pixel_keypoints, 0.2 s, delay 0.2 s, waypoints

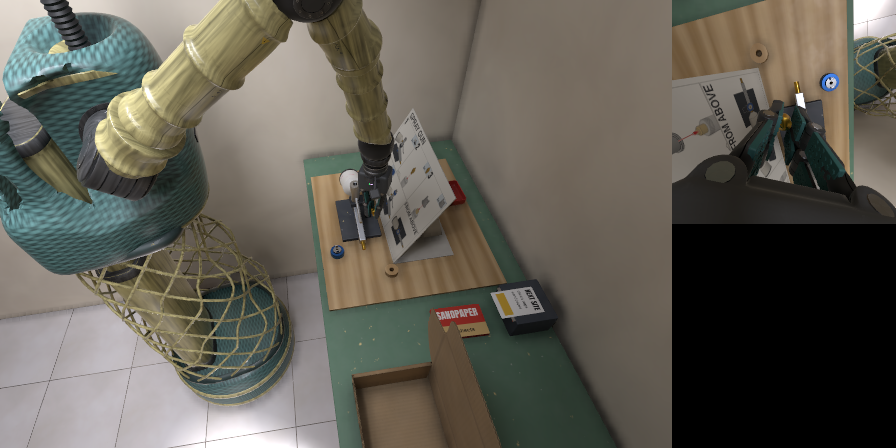R 110 -47 1104, 6 65 76, -93 -24 28, 14. Base. Camera 1014, -6 -64 -76

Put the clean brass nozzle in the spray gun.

R524383517527433517521431513 B500500500
